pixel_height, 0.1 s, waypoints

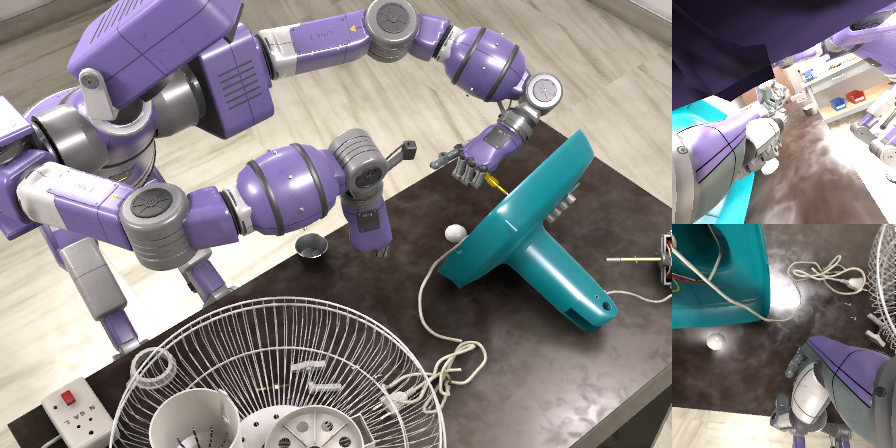R 25 1055 985, -8 69 72, 21 71 -67, 16, tips 17 25 106, 17 68 107, 6 44 74, -10 40 66. L 183 1109 1112, -40 89 -21, 56 42 72, 0, tips 54 -100 78, 23 -46 56, 5 -44 52, -12 -42 48. Camera 1143, -2 73 68, 100 3 0

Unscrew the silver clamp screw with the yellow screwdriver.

R369222089500500500499t500500499i500500500m500500500r500500500 L453190047481486519500t501500500i500498499m500496501r499498498
